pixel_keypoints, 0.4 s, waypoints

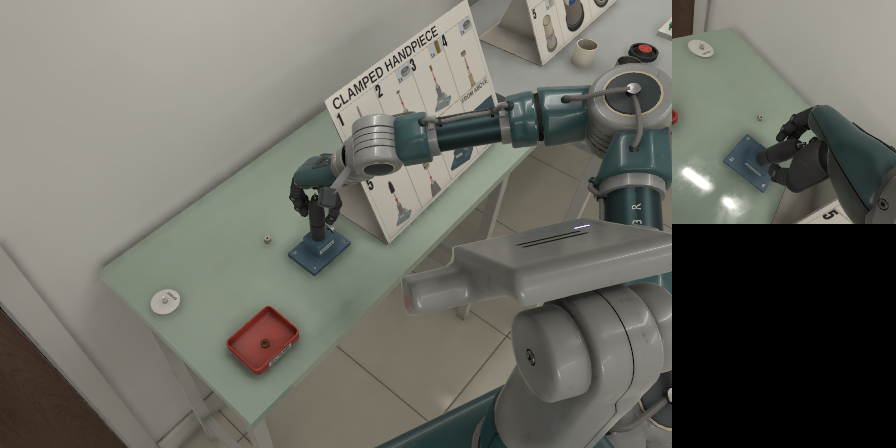R -31 -19 991, 3 64 77, -84 -40 37, 32, tips 15 24 124, 23 71 126, 6 71 125, -10 40 65, -21 39 59. Base. Camera 864, -3 -64 -77

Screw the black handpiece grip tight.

R477405503497478512464481493t500500500i500500500r500500500l500500500 B500500500
